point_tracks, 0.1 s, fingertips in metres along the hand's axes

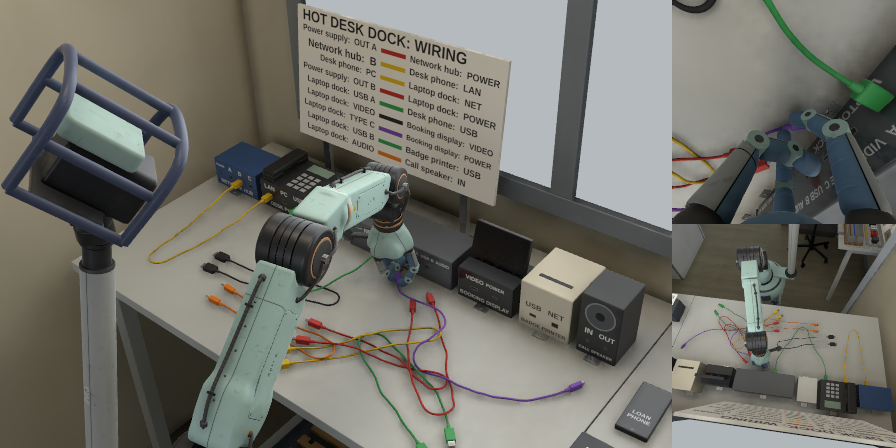R 122 117 1825, 11 78 61, 70 -50 51, 24, tips 0 28 102, 13 7 147, -15 8 147. Base. Camera 1179, -7 -81 -58
0: (388.5, 234.6, 1.752)
1: (385.7, 284.3, 1.814)
2: (399.6, 273.1, 1.836)
3 thumb: (0.000, 0.028, 0.102)
4 index: (0.013, 0.007, 0.147)
5 middle: (-0.015, 0.008, 0.147)
base: (0.000, 0.000, 0.000)

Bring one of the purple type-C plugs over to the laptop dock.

0: (389.8, 235.4, 1.749)
1: (388.0, 285.1, 1.811)
2: (399.4, 273.6, 1.835)
4 index: (0.010, 0.007, 0.147)
5 middle: (-0.014, 0.008, 0.146)
